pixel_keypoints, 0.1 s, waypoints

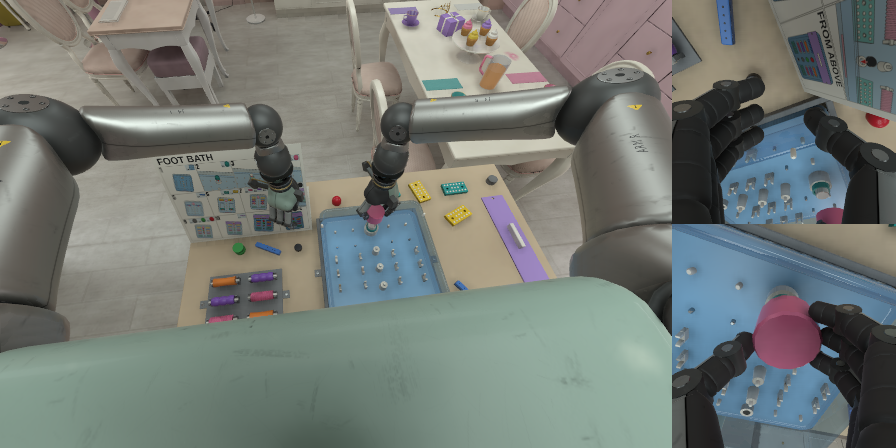R 118 -39 740, -1 46 89, 87 -43 23, 50, tips 0 -32 145, 23 28 146, 0 36 147, -23 28 146. L -134 -30 727, 0 47 88, 35 -83 44, 32, tips 0 26 145, 23 -24 147, 0 -24 146, -23 -24 147. Base. Camera 782, 0 -47 -88

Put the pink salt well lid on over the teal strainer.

R544456528530495525544483521t500515497i500495499m500485498r500495499 L447448500459471503449496497t500500500i500501500m500500500r500501500 B500500500
